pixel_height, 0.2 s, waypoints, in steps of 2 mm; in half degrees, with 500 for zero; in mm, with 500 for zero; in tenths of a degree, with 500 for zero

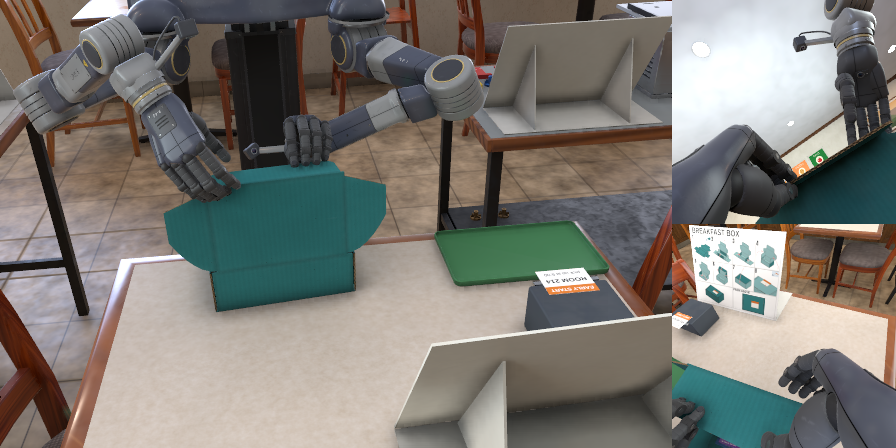R -179 432 925, 51 79 34, 24 24 -94, 54, tips 15 12 124, 21 81 125, 4 81 125, -12 82 122, -27 84 109. L -77 457 993, 7 19 -98, -1 98 19, 0, tips 15 -39 125, 21 -51 126, 3 -53 124, -14 -51 122, -28 -48 109. Base. Camera 1428, -2 50 87, 100 4 0

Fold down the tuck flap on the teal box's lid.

R232183486500500499499t499501500i500500500m500500500r500500499l500500500 L297167482503501501501t506461478i498523489m501507497r502507497l501500500 B500500500
